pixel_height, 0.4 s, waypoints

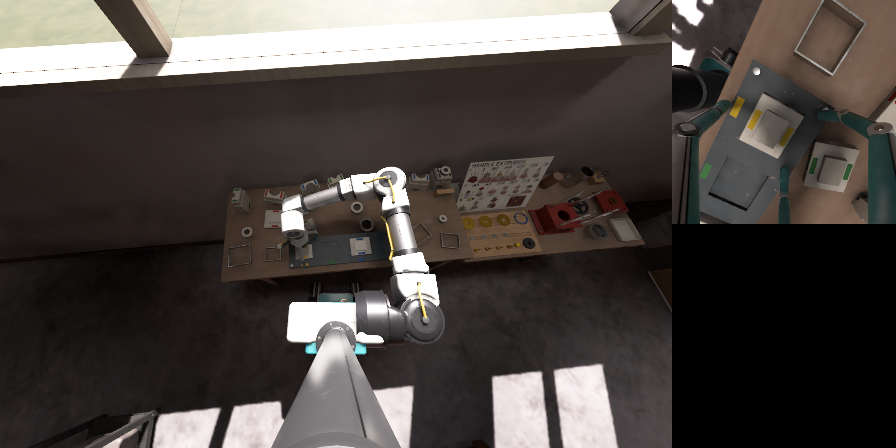R -154 1031 281, 0 100 0, -9 0 100, 133, tips 0 -95 199, 55 32 197, -52 31 199. Base. Camera 1060, 0 93 36, 100 0 0

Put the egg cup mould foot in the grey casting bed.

R303246029500500500489t500493498i494496503m514493500 B500500500
